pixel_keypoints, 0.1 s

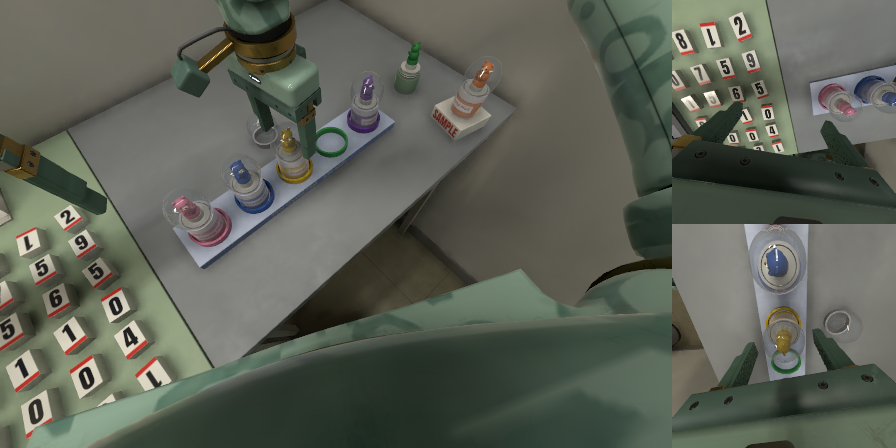R -75 -136 379, 0 40 92, -78 -57 25, 78. L -316 -8 254, 0 39 92, 96 -27 11, 110. Base. Camera 1193, 0 -40 -92

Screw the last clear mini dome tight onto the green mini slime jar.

R418190393468361423419314428 L075360499 B500500500
